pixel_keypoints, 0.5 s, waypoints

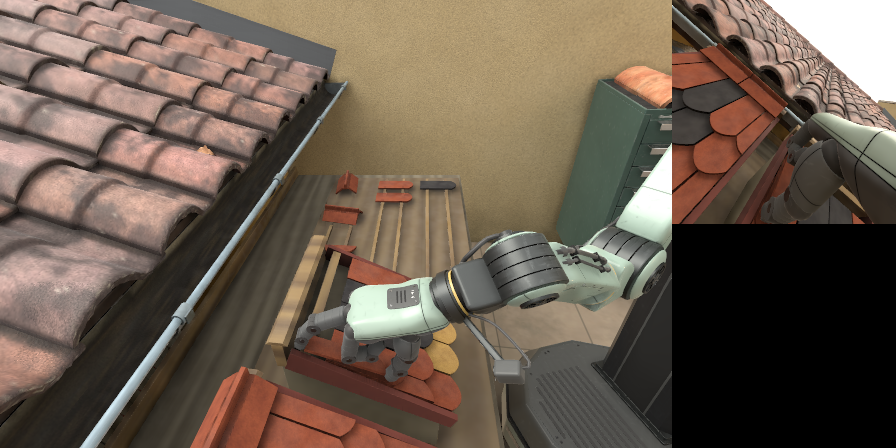R 33 203 523, -25 75 61, -96 -26 -7, 73, tips 18 5 149, 27 50 76, 6 144 148, -13 45 71. Base. Camera 1468, -10 -83 -55

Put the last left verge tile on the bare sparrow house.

R549633499555719500488695499t502494500i500500500m500505498r500500500 B500500500
